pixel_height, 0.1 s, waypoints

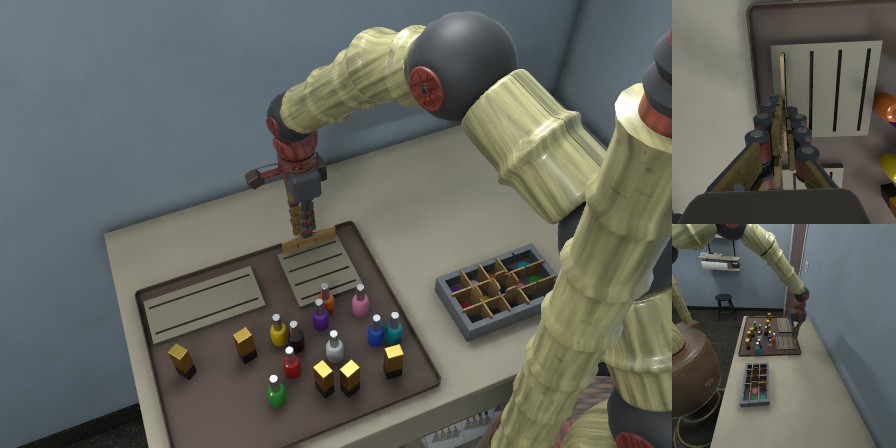R -90 926 783, 0 100 0, 37 0 -93, 2. Base. Camera 1011, -3 76 65, 100 3 0

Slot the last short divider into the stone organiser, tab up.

R334212142499481500498 B500501500
